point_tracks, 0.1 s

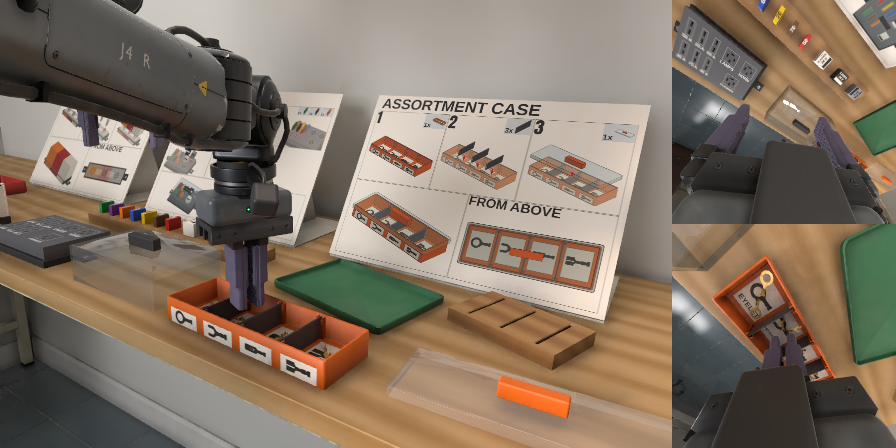R -103 81 571, -2 96 27, 84 -13 53, 10. L -326 -130 761, -2 96 27, 100 5 -8, 94. Base. Camera 281, 2 -96 -27
0: (243.3, 191.6, 0.539)
1: (233.6, 296.3, 0.563)
2: (258.1, 290.9, 0.580)
10: (115.3, 55.8, 0.729)
11: (158.7, 139.3, 0.756)
12: (87.3, 136.9, 0.766)
base: (0.000, 0.000, 0.000)

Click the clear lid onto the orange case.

0: (257.8, 170.7, 0.524)
1: (245.4, 279.8, 0.546)
2: (273.6, 273.5, 0.566)
10: (115.1, 55.7, 0.728)
11: (158.6, 139.2, 0.756)
12: (87.3, 136.8, 0.766)
